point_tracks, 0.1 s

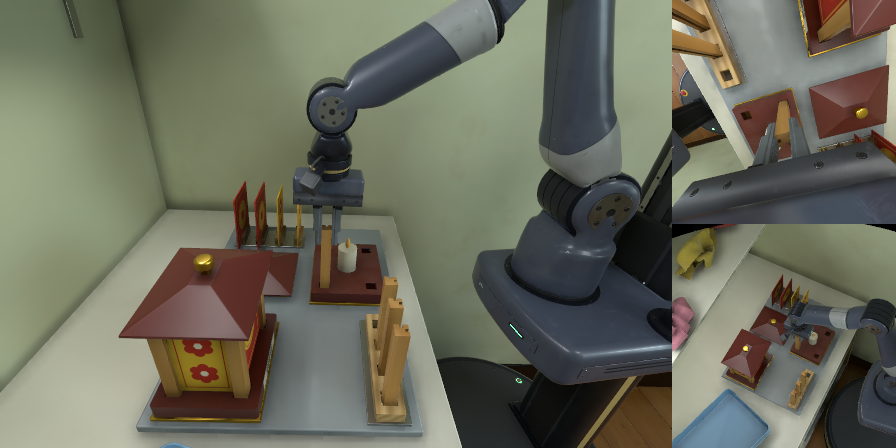R -17 22 602, -5 86 51, -100 -4 -3, 17. Base. Camera 477, 4 -86 -50
0: (328.0, 172.2, 0.541)
1: (336.0, 236.0, 0.602)
2: (315.0, 235.2, 0.601)
base: (0.000, 0.000, 0.000)

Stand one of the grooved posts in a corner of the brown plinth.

0: (327.7, 172.5, 0.541)
1: (340.0, 236.5, 0.603)
2: (310.5, 235.4, 0.601)
